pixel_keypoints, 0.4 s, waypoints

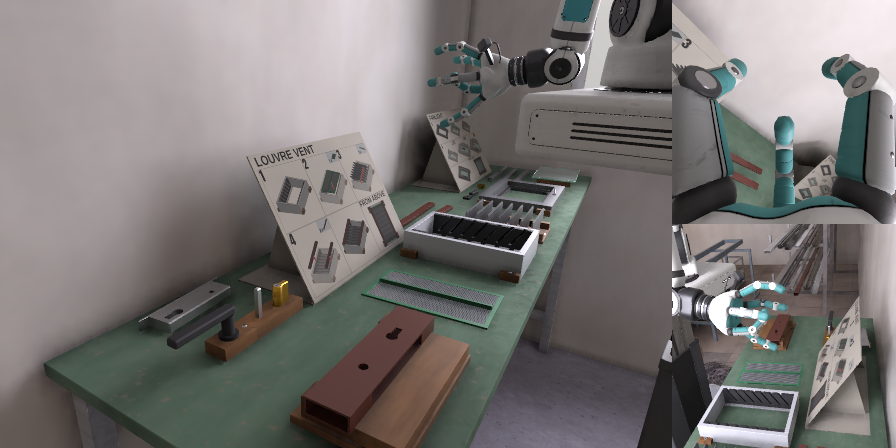R 260 -332 1084, -81 -2 58, 57 -22 79, 111, tips 0 -73 147, 71 -23 147, 58 79 143, 12 -15 113, -92 -30 143. Base. Camera 423, 1 -95 -32

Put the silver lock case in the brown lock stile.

R640271474585321458597310475t500500500i500500500m500500500r502497487l500500500 B500500500
